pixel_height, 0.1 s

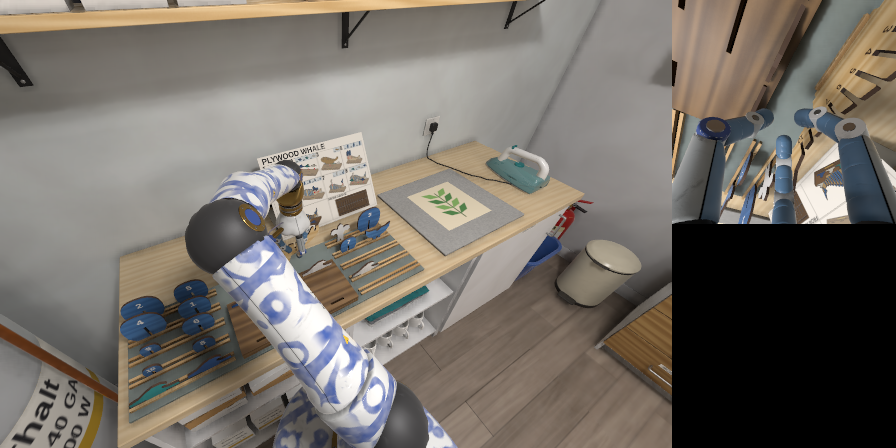R -117 606 550, -1 100 -1, -47 1 88, 26, tips 0 -21 146, 18 10 146, -18 10 147. Base. Camera 731, 0 68 74, 100 0 0

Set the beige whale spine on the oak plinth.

R278242149500498499499t500500500i500500500m500500500
